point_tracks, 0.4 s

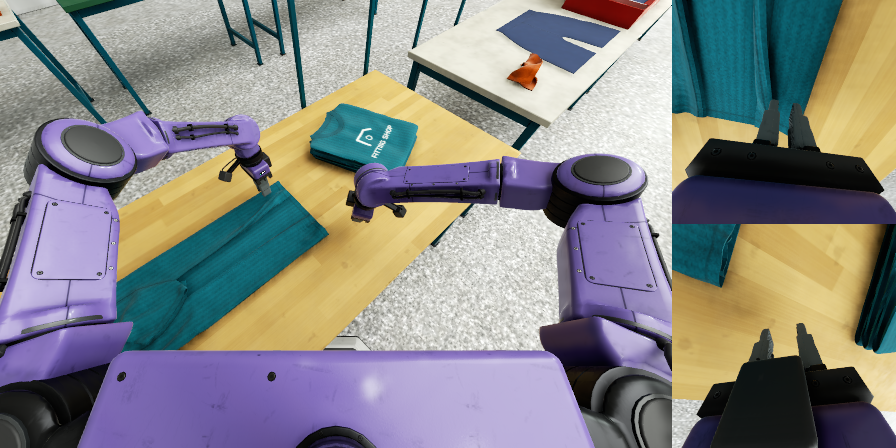R 67 -36 742, -7 23 97, 22 -95 24, 36. L -227 -110 791, 3 54 84, -67 -61 42, 18. Base. Head 0 60. Camera 1488, 0 -50 -87
0: (365.3, 197.8, 0.626)
1: (355.7, 219.8, 0.736)
2: (359.4, 202.2, 0.749)
10: (250.7, 159.3, 0.690)
11: (259.6, 184.7, 0.799)
12: (266.1, 191.3, 0.783)
base: (0.000, 0.000, 0.000)
head: (0.000, 1.048)

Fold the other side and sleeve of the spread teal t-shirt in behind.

0: (343.0, 197.7, 0.621)
1: (335.5, 223.9, 0.724)
2: (344.4, 207.4, 0.743)
10: (257.5, 155.6, 0.722)
11: (265.6, 180.7, 0.830)
12: (271.2, 186.1, 0.817)
